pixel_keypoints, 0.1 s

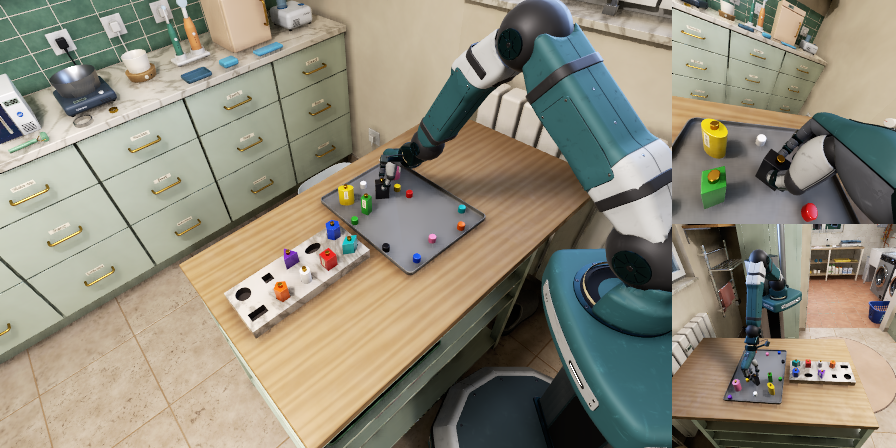R 133 -119 1120, -23 70 67, -12 -71 70, 11, tips 15 28 124, 16 64 125, 6 44 74. Base. Camera 1550, -9 -69 -72

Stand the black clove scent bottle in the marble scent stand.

R560383500546439502545432497t500503500i500496500m500500499 B500500500
